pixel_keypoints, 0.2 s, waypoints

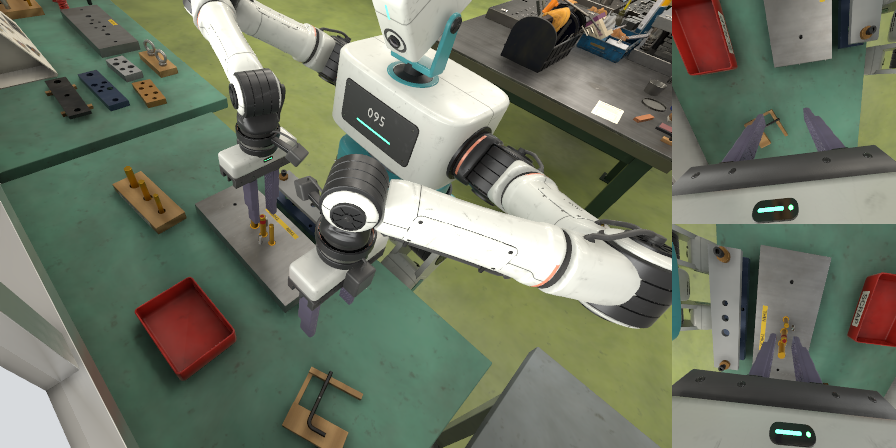R -147 -26 708, -12 64 76, -72 47 -51, 30. L -12 135 547, -12 64 76, 72 -47 51, 72. Base. Camera 647, 12 -64 -76

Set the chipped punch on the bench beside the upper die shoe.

R424423522 L501565500512602500469655500 B500500500
